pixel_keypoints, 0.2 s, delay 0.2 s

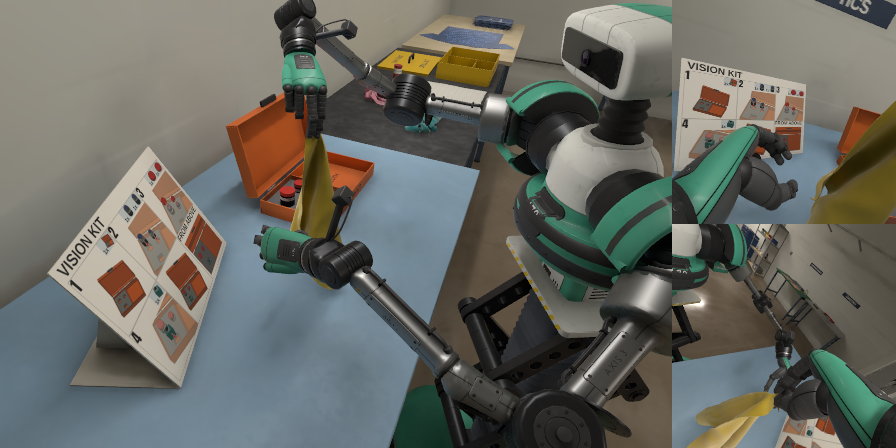R -42 -174 821, -2 90 44, 23 43 -87, 0, tips 14 39 125, 21 51 125, 7 49 126, -10 43 56, -22 42 51. L -95 29 838, -5 0 100, 99 16 5, 28, tips 15 -25 124, 24 -68 125, 6 -68 125, -10 -40 66, -21 -39 60. Base. Camera 1555, 6 -82 -57

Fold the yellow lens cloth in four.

R477258500476356503478362497t504531486i499487494m498486492r500500500l500500500 L445524500463524500436518500t500500500i500500500m500500500r500500500l499500500 B500500500
